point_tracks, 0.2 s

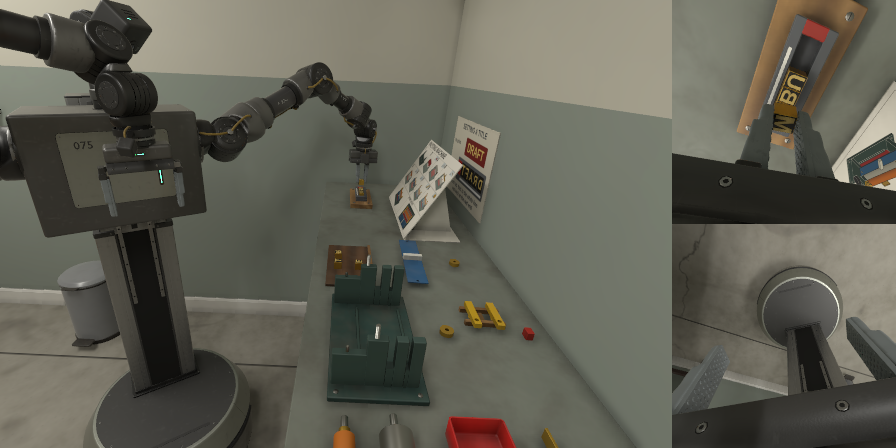R -377 -39 700, -4 91 41, -85 18 -50, 110. L 106 -188 1459, -5 92 40, 99 -1 13, 20. Base. Camera 517, 4 -91 -41
0: (136.0, 143.4, 0.651)
1: (182.0, 198.7, 0.732)
2: (109.7, 208.7, 0.668)
10: (362.6, 149.4, 1.411)
11: (365.0, 178.1, 1.462)
12: (355.7, 178.0, 1.456)
base: (0.000, 0.000, 0.000)

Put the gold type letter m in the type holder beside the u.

0: (136.2, 143.4, 0.652)
1: (182.0, 198.6, 0.733)
2: (109.7, 208.7, 0.668)
10: (362.3, 150.0, 1.449)
11: (362.6, 177.9, 1.498)
12: (358.0, 177.8, 1.498)
